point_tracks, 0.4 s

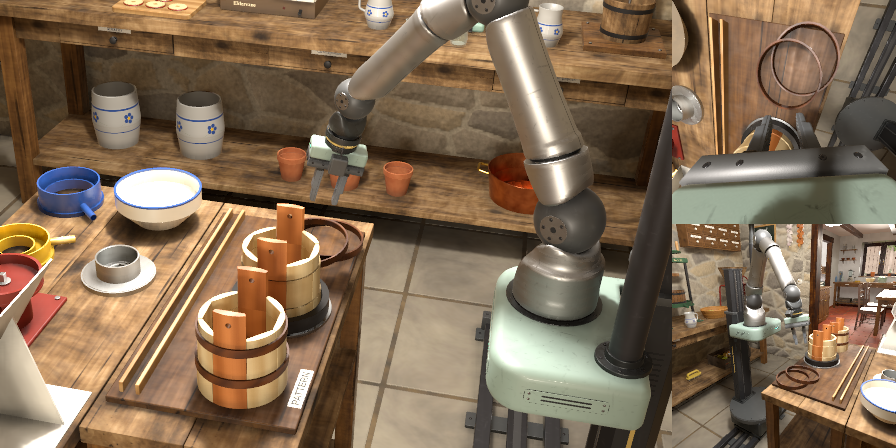R -23 -57 1813, -26 80 54, 96 18 20, 34. Base. Camera 1042, 4 -86 -50
0: (339.3, 144.2, 1.748)
1: (310.4, 192.2, 1.807)
2: (336.4, 197.3, 1.818)
base: (0.000, 0.000, 0.000)

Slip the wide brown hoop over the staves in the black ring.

0: (348.5, 166.8, 1.761)
1: (324.3, 205.8, 1.845)
2: (348.1, 206.5, 1.857)
